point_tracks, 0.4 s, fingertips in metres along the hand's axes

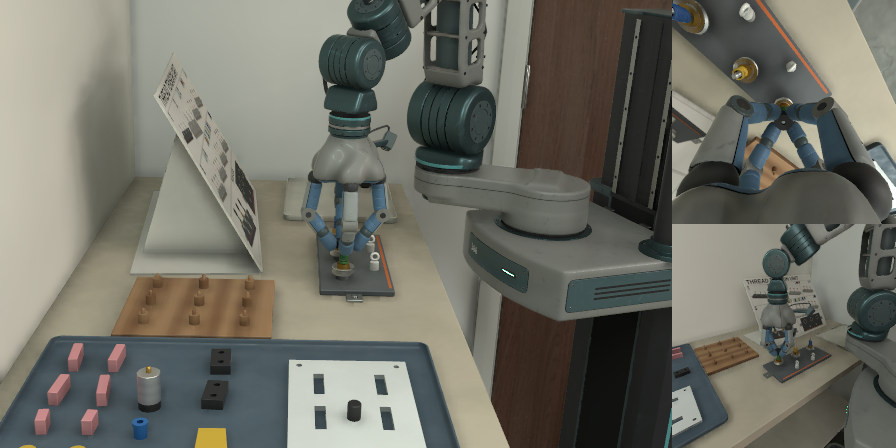R 13 23 1296, -4 95 32, 9 32 -94, 18, tips 0 -19 156, 18 0 157, 0 18 157, -19 0 157. Base. Camera 504, 4 -95 -32
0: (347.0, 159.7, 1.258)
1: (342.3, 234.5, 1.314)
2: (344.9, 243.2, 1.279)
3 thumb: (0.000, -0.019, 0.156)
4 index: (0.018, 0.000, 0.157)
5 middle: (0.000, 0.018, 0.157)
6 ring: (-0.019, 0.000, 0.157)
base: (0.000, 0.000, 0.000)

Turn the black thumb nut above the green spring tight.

0: (346.8, 159.1, 1.258)
1: (348.6, 236.4, 1.305)
2: (337.9, 239.8, 1.289)
3 thumb: (0.000, 0.001, 0.144)
4 index: (-0.017, 0.000, 0.133)
5 middle: (0.000, -0.016, 0.133)
6 ring: (0.016, 0.000, 0.133)
